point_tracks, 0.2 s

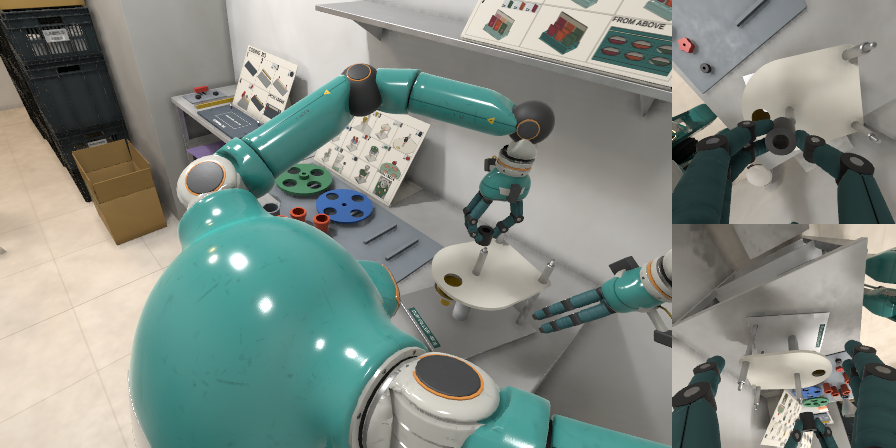R 417 148 645, -20 45 87, -93 19 -31, 126, tips 0 -75 146, 12 74 147, -12 74 147. L 309 16 764, -5 78 62, 100 2 7, 20, tips 0 18 144, 12 -19 146, -12 -20 146. Base. Camera 748, 4 -78 -62
0: (639.6, 287.5, 0.540)
1: (606.4, 298.1, 0.667)
2: (544.5, 320.0, 0.622)
3: (0.000, -0.075, 0.146)
4: (0.012, 0.074, 0.147)
5: (-0.012, 0.074, 0.147)
10: (505.8, 180.7, 0.690)
11: (495.4, 231.0, 0.765)
12: (476.6, 230.7, 0.763)
13: (0.000, 0.018, 0.144)
14: (0.012, -0.019, 0.146)
15: (-0.012, -0.020, 0.146)
base: (0.000, 0.000, 0.000)

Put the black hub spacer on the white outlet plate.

0: (639.5, 287.5, 0.540)
1: (606.0, 298.0, 0.667)
2: (544.4, 320.2, 0.621)
4: (0.012, 0.073, 0.147)
10: (511.1, 184.2, 0.697)
11: (496.6, 233.3, 0.773)
12: (484.9, 233.2, 0.771)
13: (0.000, -0.011, 0.129)
14: (0.012, 0.006, 0.135)
15: (-0.012, 0.007, 0.134)
